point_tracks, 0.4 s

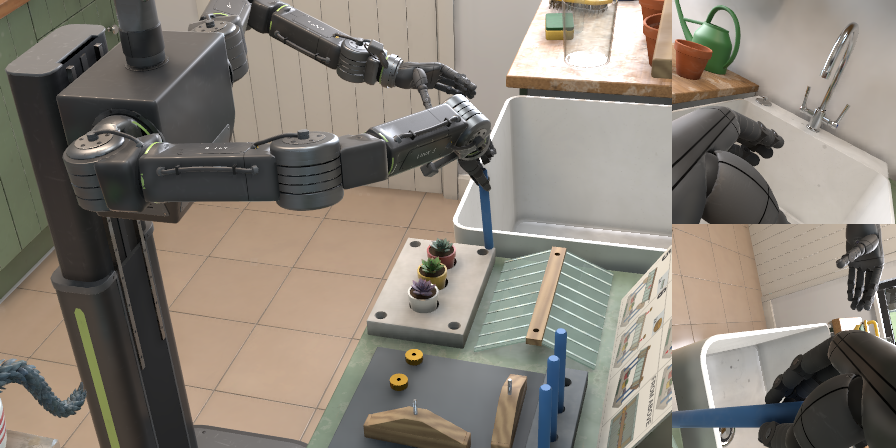R 247 -71 1706, 49 70 52, -17 -51 84, 10, tips 12 27 104, 19 51 105, 6 49 105, -8 35 48, -19 35 43. L 214 -236 1909, 53 73 -43, -85 43 -32, 81, tips 13 10 103, 18 -89 104, 3 -90 105, -11 -90 102, -24 -88 86. Base. Camera 1043, -8 -84 -53
0: (451.3, 127.1, 1.643)
1: (484.8, 184.7, 1.694)
2: (479.6, 176.2, 1.719)
3: (0.012, 0.027, 0.104)
4: (0.019, 0.051, 0.105)
5: (0.006, 0.049, 0.105)
6: (-0.008, 0.035, 0.048)
7: (-0.019, 0.035, 0.043)
10: (413.2, 54.9, 1.961)
11: (427.3, 107.5, 1.893)
12: (470.8, 86.6, 1.924)
13: (0.013, 0.010, 0.103)
14: (0.018, -0.089, 0.104)
15: (0.003, -0.090, 0.105)
16: (-0.011, -0.090, 0.102)
17: (-0.024, -0.088, 0.086)
base: (0.000, 0.000, 0.000)

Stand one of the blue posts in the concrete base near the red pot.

0: (453.4, 131.9, 1.647)
1: (483.5, 188.2, 1.704)
2: (480.0, 182.2, 1.721)
3: (0.013, 0.035, 0.102)
4: (0.019, 0.045, 0.103)
5: (0.006, 0.046, 0.104)
7: (-0.018, 0.034, 0.044)
10: (413.2, 55.0, 1.961)
11: (427.4, 107.5, 1.893)
12: (470.9, 86.6, 1.925)
